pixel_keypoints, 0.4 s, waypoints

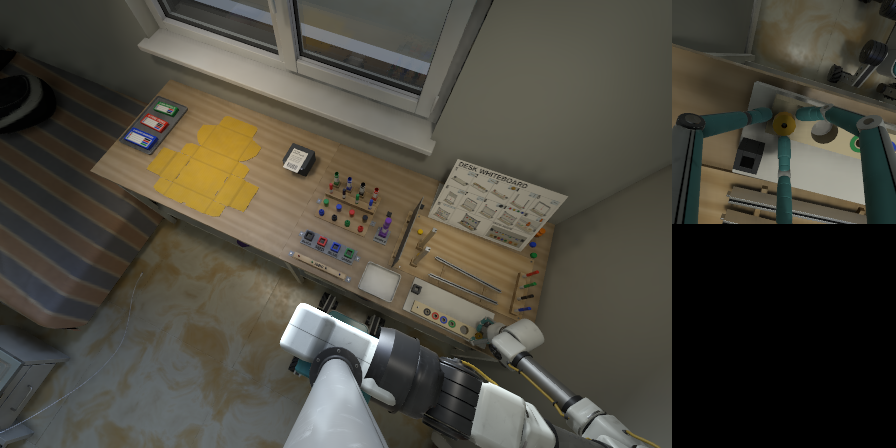R 544 426 1126, 1 36 93, -79 -58 23, 31, tips 0 -22 199, 19 11 199, -19 11 199. Base. Camera 1255, -1 -36 -93

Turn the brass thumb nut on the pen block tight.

R656665499647662507635670492t500500500i500500500m500500500 B500500500
